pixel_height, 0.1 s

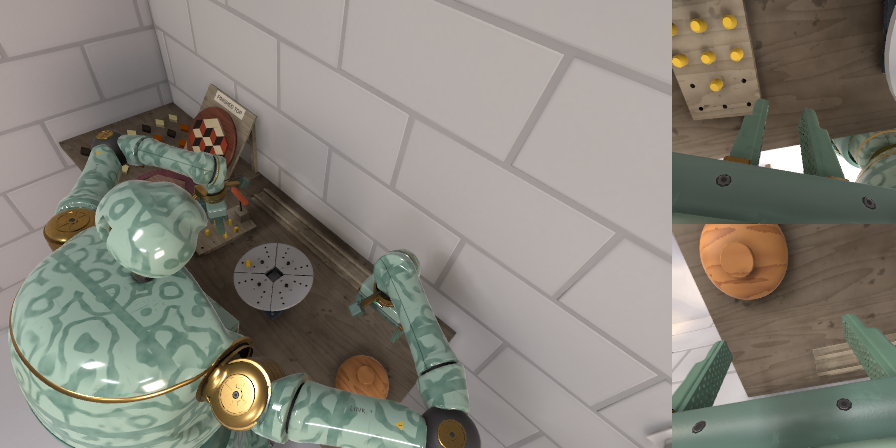R 180 800 411, 0 100 0, -72 0 69, 99. L -245 843 704, 0 100 -1, 35 -1 -94, 29. Base. Camera 992, 8 75 66, 99 -10 0

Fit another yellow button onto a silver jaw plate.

R376320192500500500500 L210218125500479500500 B500500500
